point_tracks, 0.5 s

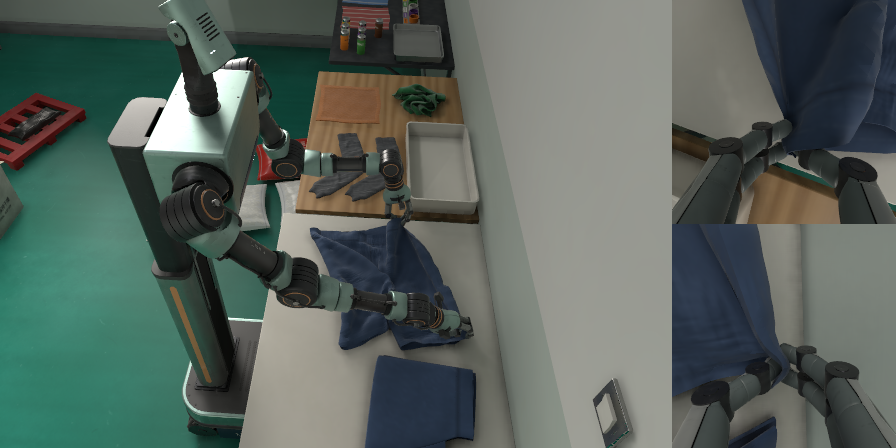R 365 305 1443, 69 37 62, 72 -43 -55, 0, tips 0 -9 144, 12 2 147, -12 2 146. L 222 -15 1727, 23 73 64, -97 24 7, 0, tips 0 11 146, 12 -1 147, -12 -3 146. Base. Camera 1336, 1 -67 -74
0: (440.3, 320.0, 1.369)
1: (461.3, 332.1, 1.449)
2: (467.4, 329.8, 1.438)
3: (0.000, -0.009, 0.144)
4: (0.012, 0.002, 0.147)
5: (-0.012, 0.002, 0.146)
10: (395.2, 191.3, 1.650)
11: (397.9, 219.4, 1.728)
12: (403.6, 218.0, 1.726)
13: (0.000, 0.011, 0.146)
14: (0.012, -0.001, 0.147)
15: (-0.012, -0.003, 0.146)
base: (0.000, 0.000, 0.000)

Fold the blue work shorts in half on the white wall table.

0: (440.4, 322.4, 1.367)
1: (462.0, 335.1, 1.444)
2: (468.0, 332.5, 1.434)
3: (0.000, 0.020, 0.126)
4: (0.012, -0.024, 0.132)
5: (-0.012, -0.020, 0.133)
10: (402.5, 192.2, 1.649)
11: (407.8, 219.0, 1.729)
12: (413.4, 217.1, 1.726)
13: (0.000, -0.021, 0.126)
14: (0.012, 0.023, 0.132)
15: (-0.012, 0.020, 0.133)
